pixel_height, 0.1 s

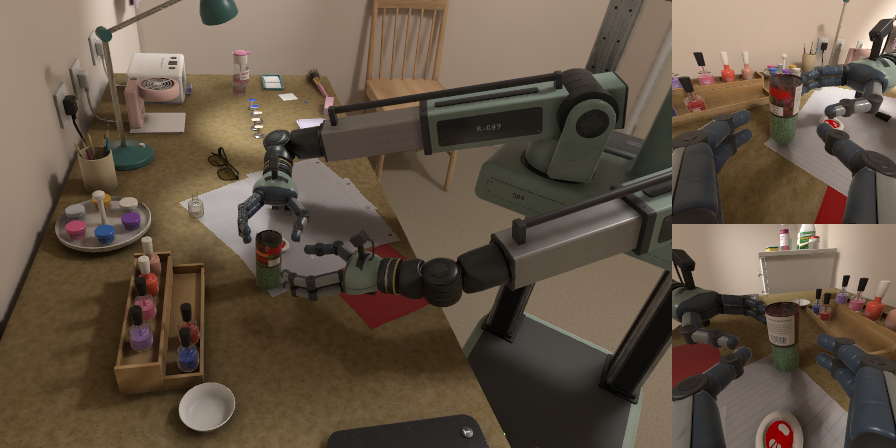R -72 583 764, 2 22 -97, -100 0 -2, 72, tips 0 -45 145, 12 44 147, -12 44 147. L -11 587 685, -91 22 35, 36 0 93, 72, tips 0 45 145, 12 -44 147, -12 -44 147. Camera 656, 5 58 81, 100 -8 0

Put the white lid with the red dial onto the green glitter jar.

R271214102500500500501t500500500i500500500m500500500 L289265055500500500501t500500500i500500500m500500500
